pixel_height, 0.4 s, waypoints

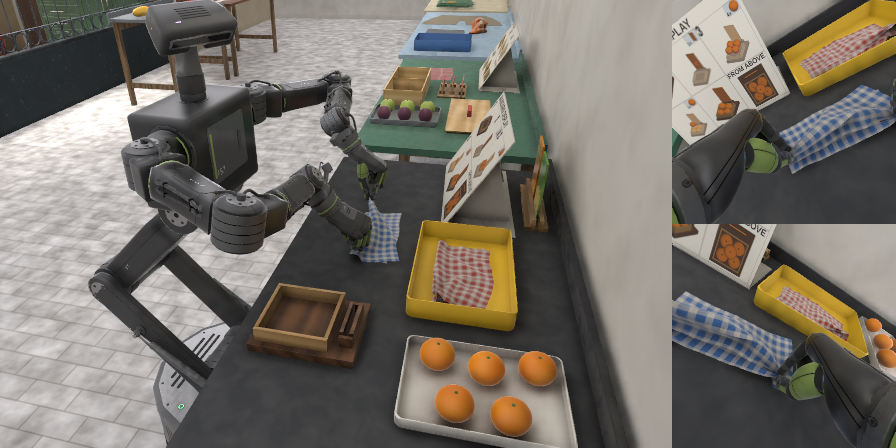R 39 684 1044, 6 98 16, 97 -1 -25, 0, tips 16 38 124, 16 53 125, 6 45 63, -11 43 56, -22 41 51. L 82 642 1235, -3 99 -17, -99 -1 15, 0, tips 14 -38 125, 17 -52 126, 6 -45 63, -10 -43 56, -22 -42 51. Base. Camera 711, -1 51 86, 100 2 0

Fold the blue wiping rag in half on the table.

R357246028t501509497i502492497m500500499r500500500l500500500 L366195066500501500500t502477491i504518492m500500500r500500500l500500500 B500500500
